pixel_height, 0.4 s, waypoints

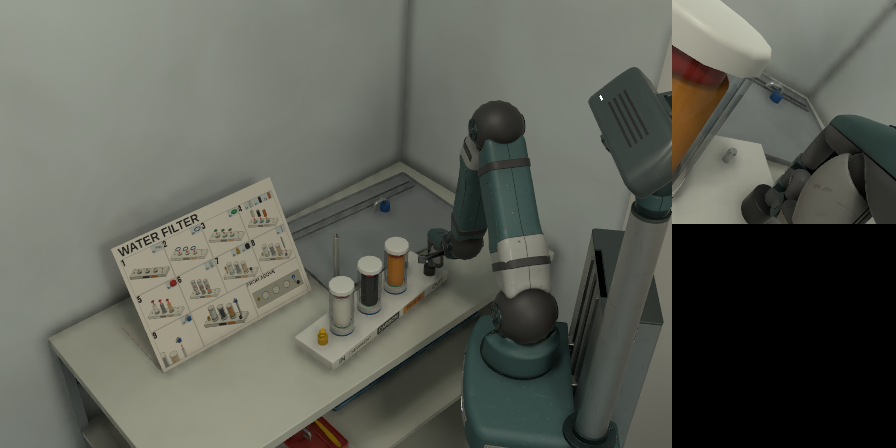R 221 1312 1558, -10 98 18, -11 -19 98, 0, tips 21 44 81, 17 47 124, 6 43 75. Base. Camera 1378, -1 61 79, 100 1 0

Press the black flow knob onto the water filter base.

R431271038496500498500t500500500i499503501m500500500 B500500500
